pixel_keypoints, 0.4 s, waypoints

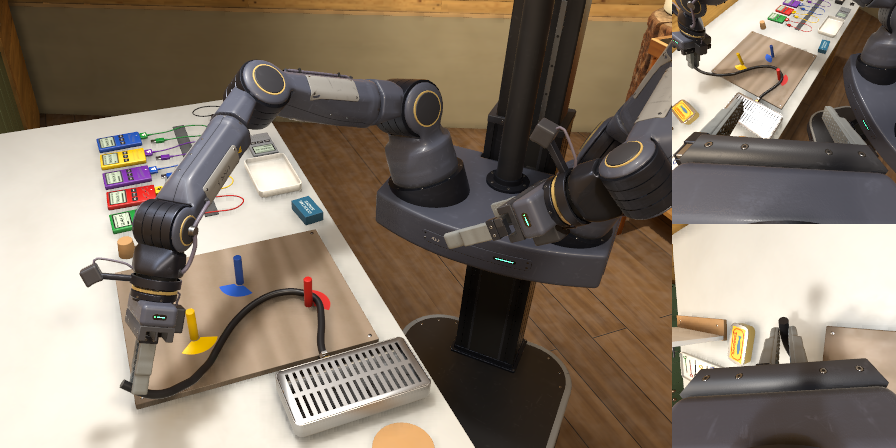R -275 222 943, -17 98 3, -44 -10 89, 12. L 193 -1 908, -64 22 74, 66 -34 67, 110. Camera 832, 0 -81 -59

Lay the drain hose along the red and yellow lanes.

R289605572277726576282720566 L719466500
